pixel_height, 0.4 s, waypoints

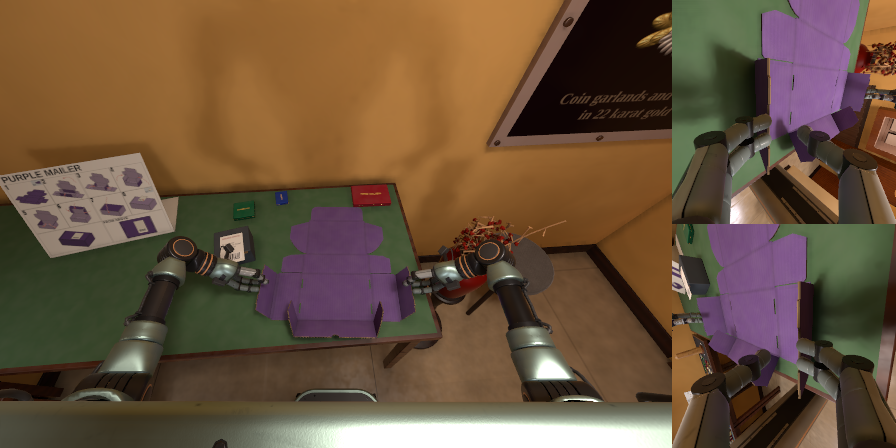R 228 719 314, -68 73 1, 73 68 -1, 28, tips 0 -23 145, 12 22 146, -12 21 146. L -230 719 320, 69 72 0, 72 -69 -1, 28, tips 0 23 145, 12 -21 146, -12 -21 146. Base. Head 0 53. Camera 817, 0 80 60, 100 0 0

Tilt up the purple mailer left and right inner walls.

R402283104500500501499t500500500i500500500m500500500 L267281104500500499501i500499500m500500501 B499501500 E499500
